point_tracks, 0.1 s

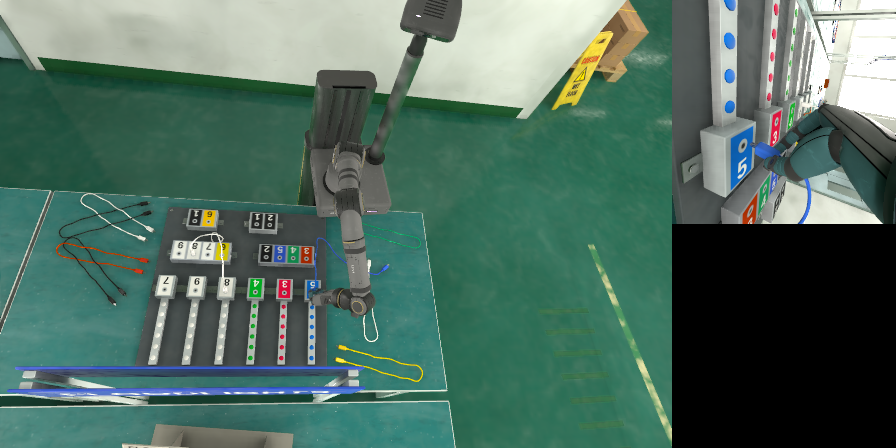R -76 234 1332, -34 -28 90, -93 26 -27, 2, tips 15 29 105, 13 50 106, 6 37 53. Base. Camera 1366, 15 -46 -88
0: (324.1, 305.7, 1.224)
1: (316.3, 288.6, 1.335)
2: (310.4, 290.5, 1.329)
3: (0.015, 0.029, 0.105)
4: (0.013, 0.050, 0.106)
5: (0.006, 0.037, 0.053)
base: (0.000, 0.000, 0.000)

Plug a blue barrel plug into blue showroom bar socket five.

0: (322.8, 309.7, 1.229)
1: (315.8, 289.0, 1.335)
2: (310.4, 290.8, 1.331)
3: (0.015, 0.039, 0.102)
4: (0.015, 0.040, 0.102)
5: (0.006, 0.038, 0.053)
